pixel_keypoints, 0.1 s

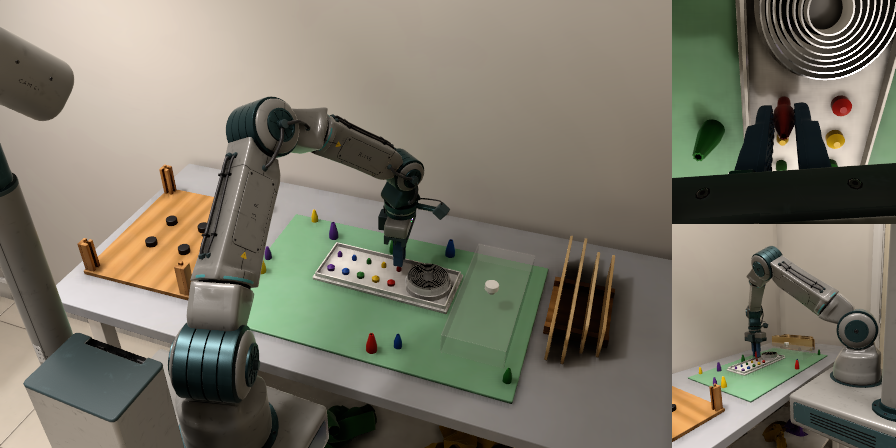R 138 73 1542, 3 81 59, -28 57 -77, 15. Base. Camera 1026, -4 -81 -59

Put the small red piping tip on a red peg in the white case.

R563483501563546497561554505 B500500500
